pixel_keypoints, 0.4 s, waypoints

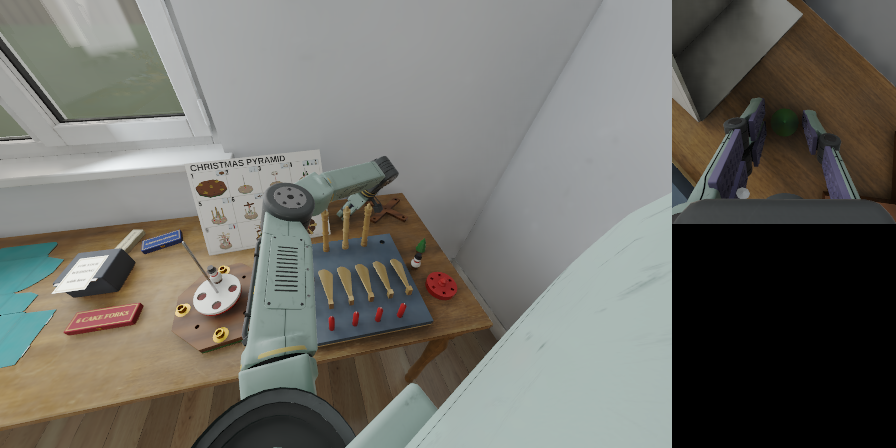R 41 -47 865, -41 45 79, 56 -56 61, 39. Base. Head -35 43. Camera 597, 0 -73 -68

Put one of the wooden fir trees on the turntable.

R525455500507485508513477492 B500500500
